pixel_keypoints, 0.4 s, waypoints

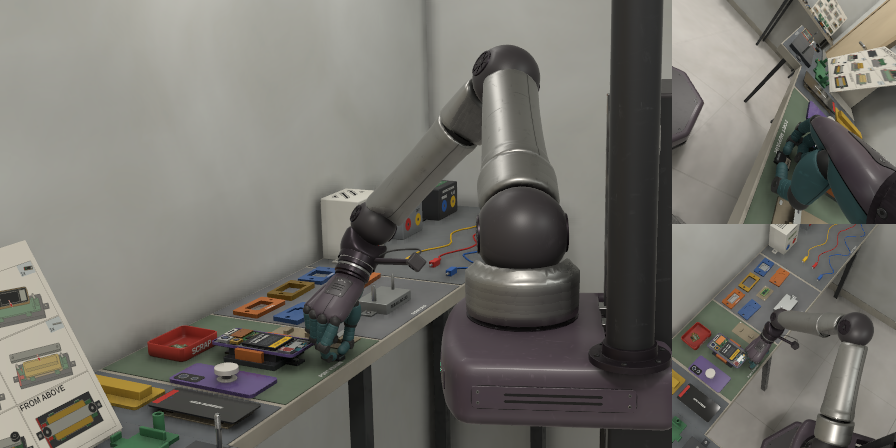R -2 221 1779, -9 96 27, -53 18 -83, 5, tips 18 32 106, 18 60 108, 6 44 67, -10 40 59, -21 40 53. Camera 638, -4 -97 -24

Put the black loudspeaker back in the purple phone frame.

R504589498501690497495696500t500504498i501494498m500500497r500501498l500501498
